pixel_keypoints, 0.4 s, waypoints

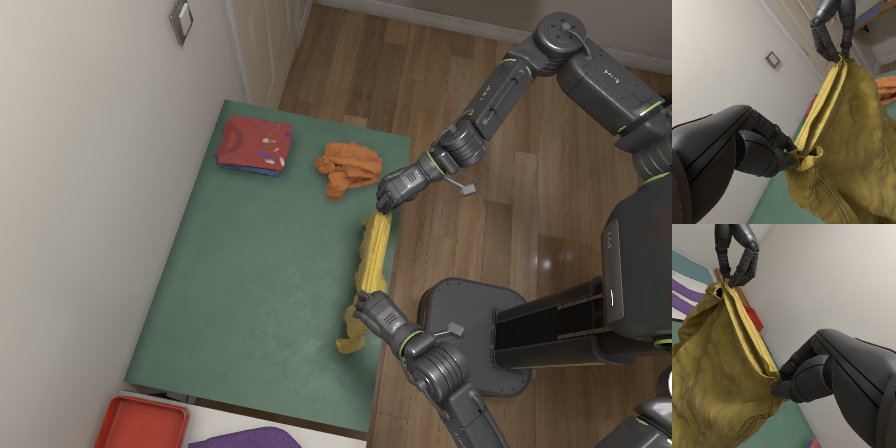R 110 -30 867, -33 47 82, -81 30 -50, 1, tips 10 32 105, 14 45 106, 4 46 107, -11 39 103, -23 40 92. L 69 157 793, -25 11 96, 57 82 6, 0, tips 11 -37 104, 20 -47 106, 3 -49 105, -10 -39 101, -24 -42 91. Base. Camera 1155, 7 -36 -93

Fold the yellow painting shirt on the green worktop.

R553438546532481539527484543t505524491i502486494m500492496r500499500l500500500 L532625552515624544509612545t504484493i497513495m501505498r500500500
